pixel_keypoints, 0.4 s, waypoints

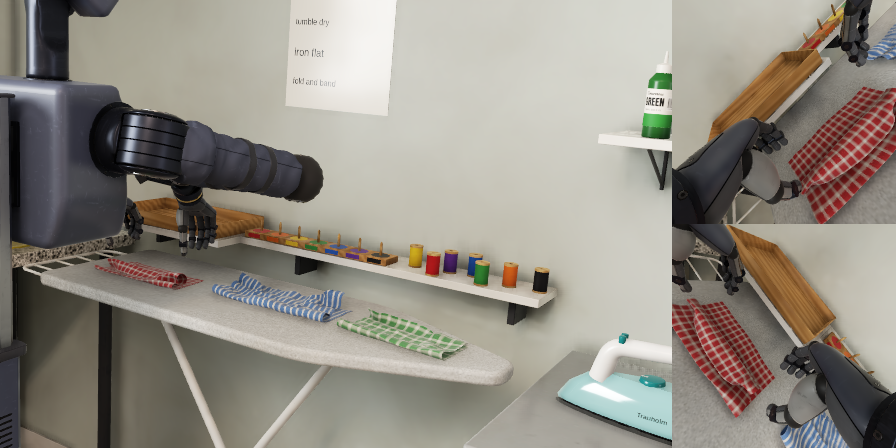R -341 52 1856, -7 98 19, 15 -18 97, 55, tips 15 11 124, 21 81 125, 4 82 125, -13 82 122, -27 85 109. L -527 32 1979, 3 96 28, -72 21 -66, 56, tips 15 -11 124, 21 -82 125, 4 -82 125, -13 -83 122, -27 -85 110. Base. Camera 1403, 7 -98 -19

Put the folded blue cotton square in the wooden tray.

R406455446399541445410529450t500501500i500500500m500499500r500499500l500499500 L274453470279529483306504482t500500500i500500500r500500500l500500500 B500500500
